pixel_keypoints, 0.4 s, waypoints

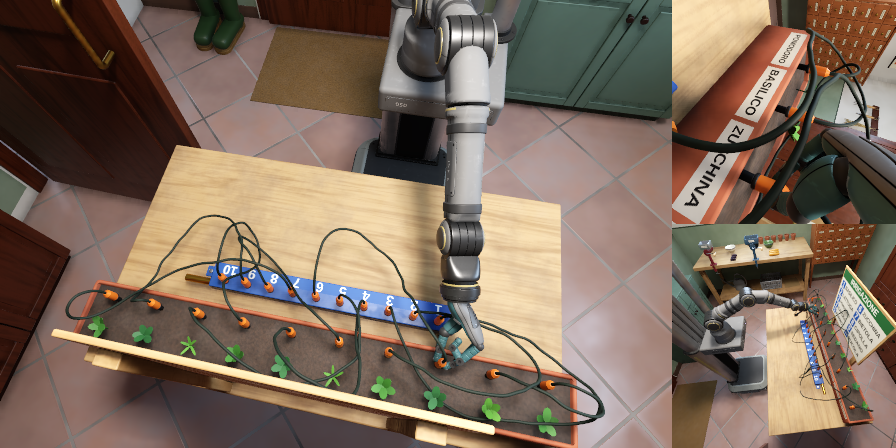R 186 236 730, -54 79 29, 72 62 -31, 1, tips 9 30 104, 14 50 106, 6 38 53. Base. Camera 892, -4 -41 -91

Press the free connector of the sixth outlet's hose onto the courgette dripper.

R649626499598694500610710498t500496500i499503500m500500500 B500500500
